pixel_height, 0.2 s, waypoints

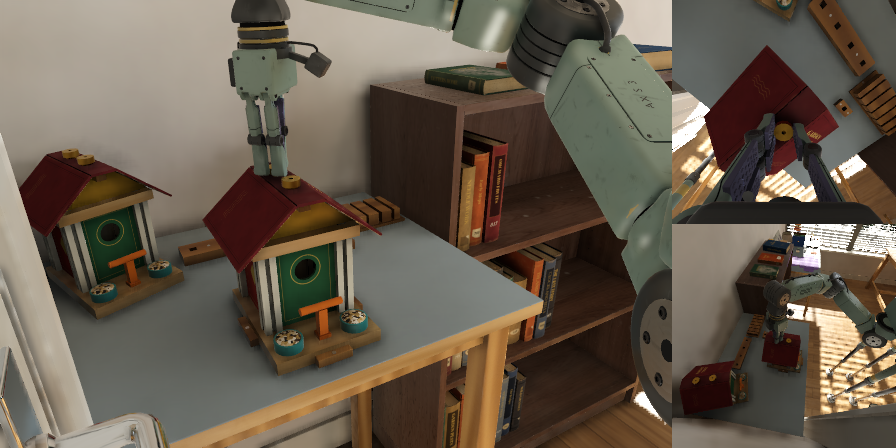R -92 202 672, 0 100 0, 29 0 96, 23. Base. Camera 432, -2 41 91, 100 4 0

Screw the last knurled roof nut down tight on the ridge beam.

R274158230500538500477 B500500500
